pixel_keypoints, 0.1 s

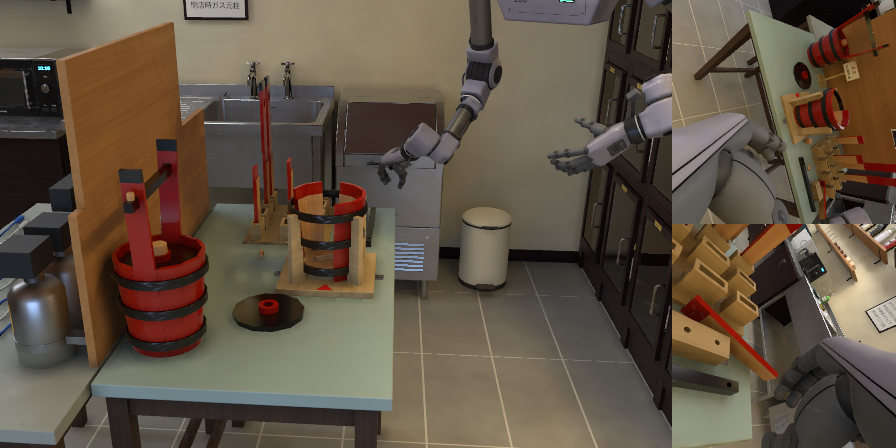R 178 -128 2224, 10 74 67, -77 -36 52, 34, tips 15 22 124, 23 71 125, 5 71 125, -11 40 66, -27 38 60. L 543 -199 1690, -59 -22 78, 56 -80 20, 96, tips 15 12 123, 26 -105 124, 5 -106 125, -16 -106 122, -40 -102 103. Base. Camera 795, 0 -93 -37

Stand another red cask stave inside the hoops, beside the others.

R557397507567447506551437509t500500500i500500501m500500500r500500500l500500499 L773383500t500500500i500500500m500500500 B500500500
